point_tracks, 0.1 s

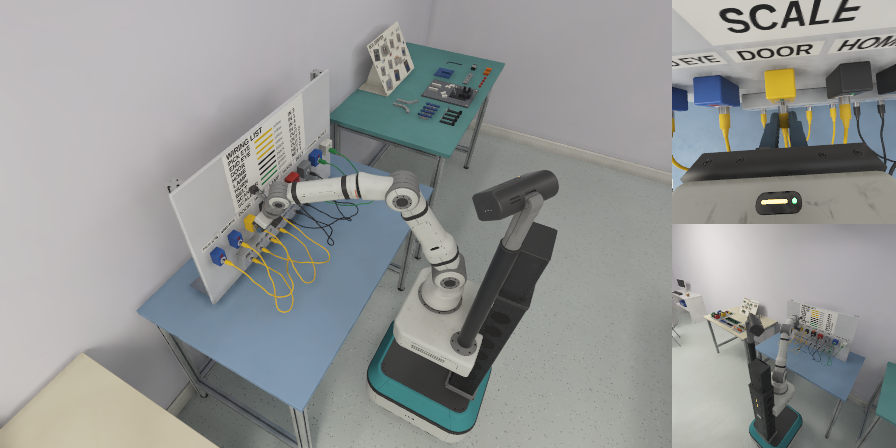R -262 12 1427, -40 45 80, 49 -63 60, 13. Base. Camera 1254, 0 -69 -72
0: (270.1, 210.2, 1.331)
1: (258.0, 229.5, 1.417)
2: (263.6, 223.5, 1.437)
base: (0.000, 0.000, 0.000)

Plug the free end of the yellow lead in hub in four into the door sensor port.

0: (268.1, 209.5, 1.334)
1: (257.1, 227.5, 1.424)
2: (260.6, 223.9, 1.436)
